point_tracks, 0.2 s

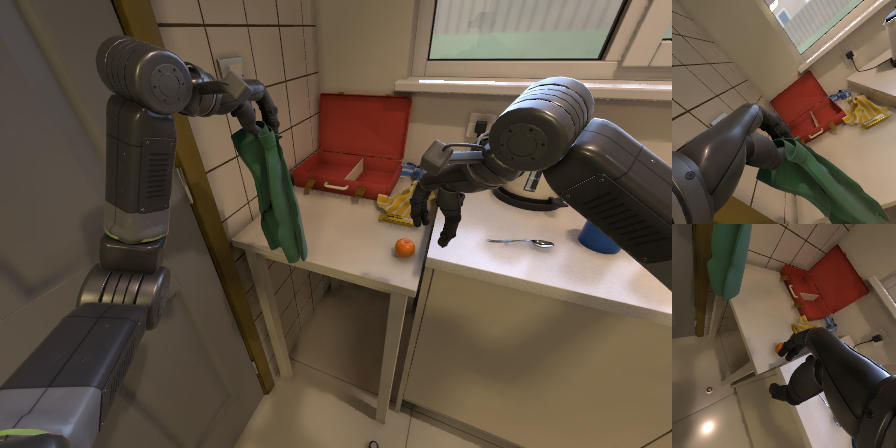R 163 8 465, 3 82 57, -30 -54 79, 46, tips 15 17 124, 24 77 125, 6 78 125, -10 40 66, -21 39 60. L -130 -171 519, 21 45 87, -31 87 -38, 0, tips 16 -41 123, 24 -57 125, 5 -55 125, -10 -43 56, -22 -42 51. Base. Head 17 29. Camera 1329, -3 -82 -57
0: (445.1, 160.3, 0.396)
1: (443.0, 239.0, 0.439)
2: (420.4, 217.6, 0.491)
3: (0.015, 0.017, 0.124)
4: (0.024, 0.077, 0.125)
5: (0.006, 0.078, 0.125)
6: (-0.010, 0.040, 0.066)
7: (-0.021, 0.039, 0.060)
10: (232.3, 74.4, 0.415)
11: (264.0, 136.7, 0.516)
12: (268.4, 128.7, 0.523)
13: (0.016, -0.041, 0.123)
14: (0.024, -0.057, 0.125)
15: (0.005, -0.055, 0.125)
16: (-0.010, -0.043, 0.056)
17: (-0.022, -0.042, 0.051)
base: (0.000, 0.000, 0.000)
head: (0.304, 0.506)

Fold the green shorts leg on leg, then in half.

0: (445.2, 160.4, 0.397)
1: (443.1, 239.0, 0.440)
2: (420.6, 217.6, 0.491)
5: (0.006, 0.077, 0.125)
10: (234.4, 94.4, 0.426)
11: (263.8, 154.1, 0.523)
12: (268.4, 146.5, 0.531)
13: (0.017, -0.056, 0.117)
14: (0.022, -0.048, 0.121)
15: (0.005, -0.048, 0.121)
17: (-0.021, -0.042, 0.051)
